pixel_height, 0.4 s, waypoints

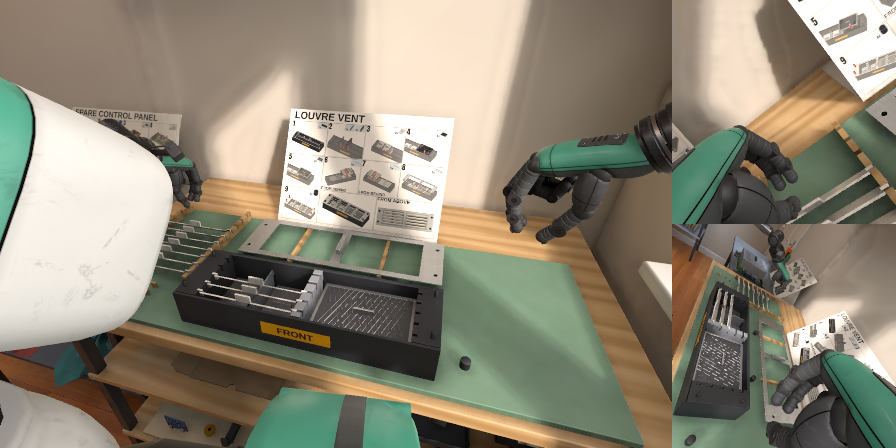R 240 237 373, -13 98 13, -74 -18 64, 15, tips 15 32 124, 23 61 125, 6 62 125, -10 41 66, -21 39 60. L -351 386 744, 3 100 9, -29 9 -95, 11, tips 15 -34 124, 24 -60 125, 6 -60 125, -10 -40 66, -22 -39 59. Base. Camera 499, -1 52 85, 100 1 0

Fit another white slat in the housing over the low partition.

R532226262500500500501t500500500m500500500l499500499 L194219052501499500501t500500500i500500500m500500500r500500500l500500500
